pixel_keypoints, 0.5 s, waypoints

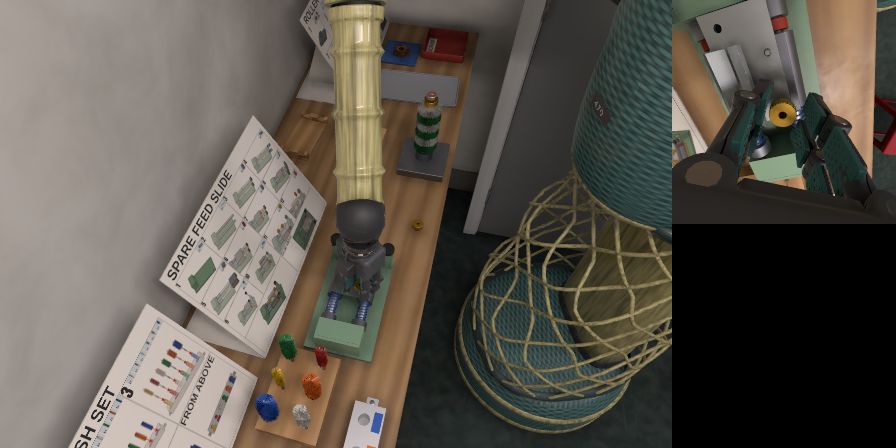R 51 121 1041, 5 58 82, 69 57 -45, 33. Base. Camera 1021, -5 -58 -82

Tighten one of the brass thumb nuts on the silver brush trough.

R524541500512592486536583514 B500500500
